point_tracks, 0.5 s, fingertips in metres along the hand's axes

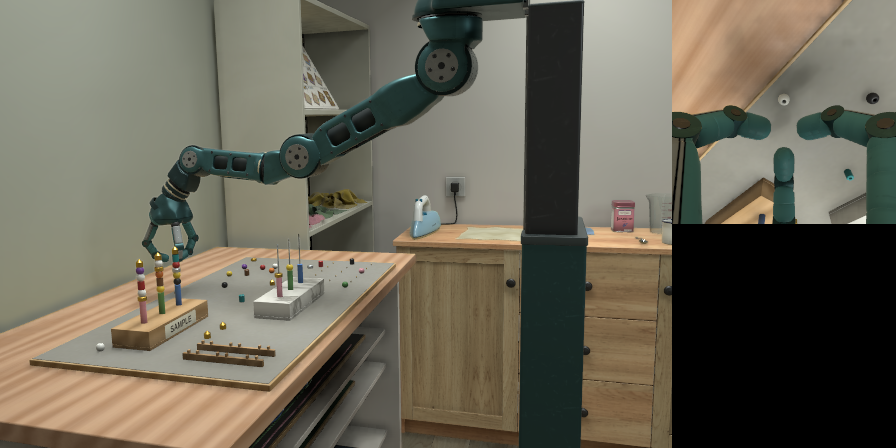R -375 88 1507, 3 99 16, 100 -2 -8, 26, tips 0 -21 137, 18 10 137, -18 11 137. Base. Camera 405, -3 -99 -16
0: (169.9, 209.7, 1.488)
1: (164.2, 261.0, 1.509)
2: (183.3, 260.7, 1.506)
3 thumb: (0.000, -0.021, 0.137)
4 index: (0.018, 0.010, 0.137)
5 middle: (-0.018, 0.011, 0.137)
base: (0.000, 0.000, 0.000)

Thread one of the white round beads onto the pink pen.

0: (171.2, 229.2, 1.495)
1: (165.5, 279.9, 1.517)
2: (184.6, 279.7, 1.513)
5 middle: (-0.018, 0.010, 0.137)
